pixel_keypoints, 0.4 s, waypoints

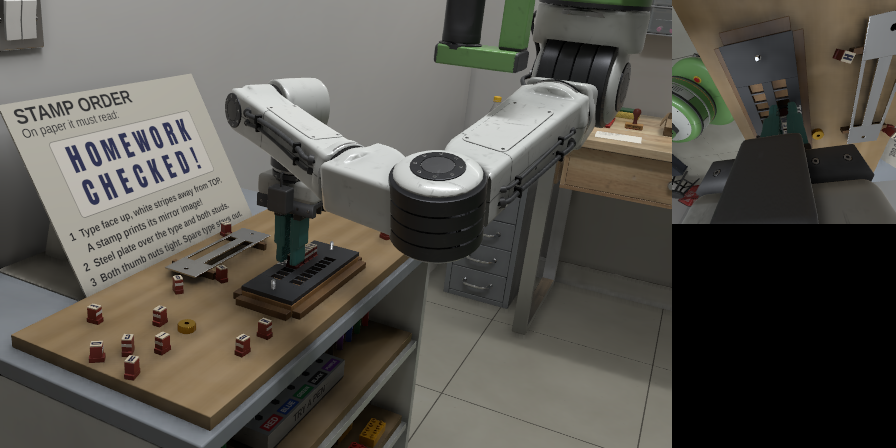R -68 44 1050, -7 93 36, -88 -22 42, 13. Base. Camera 487, 7 -93 -35

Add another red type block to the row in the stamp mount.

R458433501467552498441541504 B500500500
